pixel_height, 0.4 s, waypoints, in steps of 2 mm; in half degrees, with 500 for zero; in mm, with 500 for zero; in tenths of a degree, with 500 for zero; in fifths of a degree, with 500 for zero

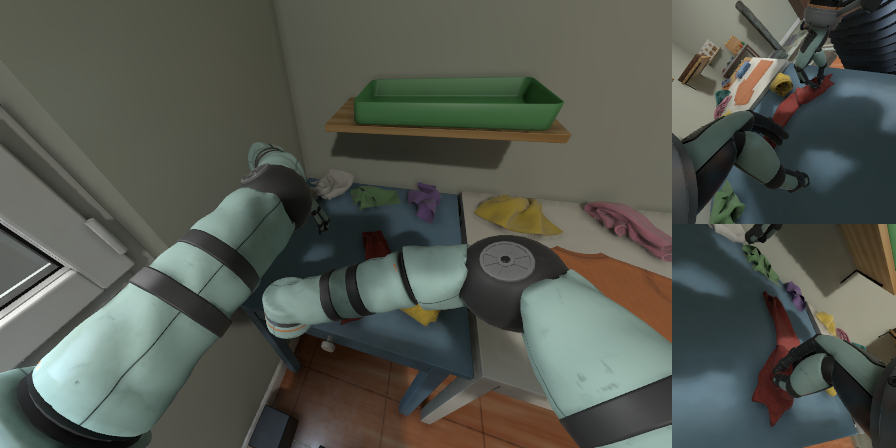R -18 492 261, 10 99 9, 73 -14 66, 0, tips 13 38 102, 18 48 105, 3 48 104. L -100 416 438, 0 100 0, -91 0 43, 52, tips 13 -7 105, 18 -72 106, 3 -72 105. Base. Head 17 29. Camera 1259, -5 68 73, 100 8 0

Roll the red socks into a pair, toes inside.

R343299385497499503523t500484503i500507501m500509501 L310226421500500500501t500500500i500500500m500500500 B500500500
